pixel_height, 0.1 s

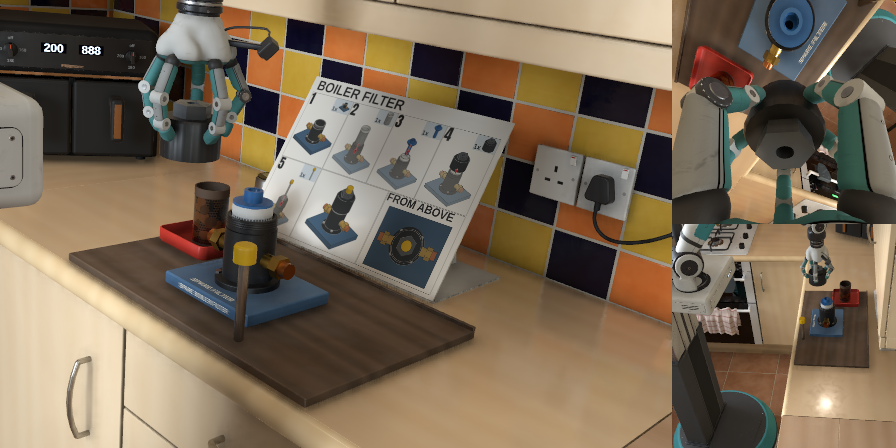R -170 238 1119, -1 100 1, -92 0 -39, 75, tips 0 -44 146, 43 -14 146, 27 37 146, -27 37 146, -43 -14 146. Base. Camera 477, 3 30 95, 99 -11 0

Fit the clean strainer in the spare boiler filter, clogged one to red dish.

R226131239499486499485t500522492i471510489m480474488r520474488l529509489 B500500500
